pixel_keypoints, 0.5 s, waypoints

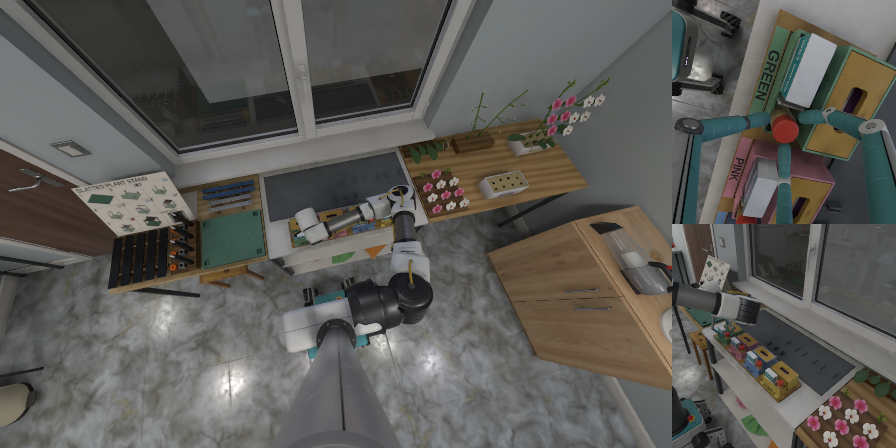R -124 42 1158, -4 21 98, -6 -98 20, 37, tips 0 -24 199, 22 13 200, -21 13 200. Base. Camera 1931, 0 -36 -93

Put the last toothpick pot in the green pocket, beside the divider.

R473499465474519465474495472t500483500i514508499m485508499 B500500500
